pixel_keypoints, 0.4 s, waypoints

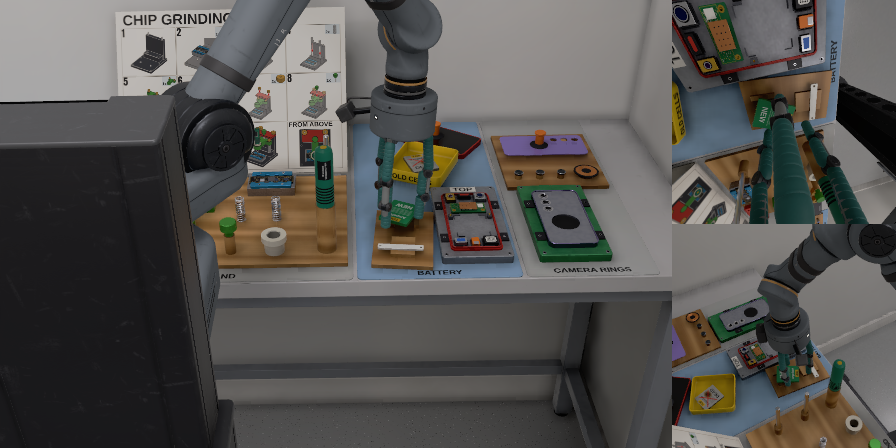R 96 -23 1323, -3 88 48, 53 42 -74, 59. Base. Camera 1568, -2 -83 -55

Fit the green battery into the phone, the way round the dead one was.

R586363492576448498576482494 B500500500
